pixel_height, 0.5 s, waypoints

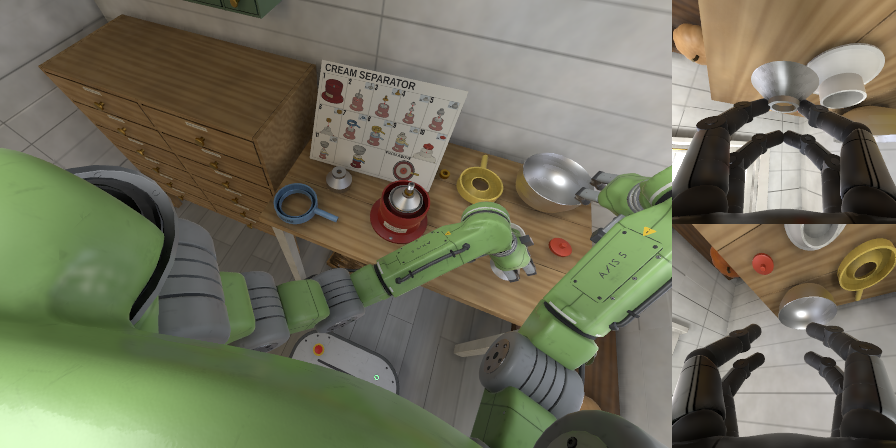R 540 450 294, 47 76 45, -69 0 72, 47, tips 18 -31 146, 18 31 146, -18 31 147, -18 -31 147. L 441 618 240, 68 73 4, -5 0 100, 27, tips 18 21 146, 18 -22 147, -18 -6 141, -18 6 141. Base. Camera 730, 0 88 48, 100 0 0

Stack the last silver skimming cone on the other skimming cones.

R610202280500500500501t500500500i500500500m500499499r500500500 L467203197500443500485t500486495i500521493m500504498r500496498 B500500500
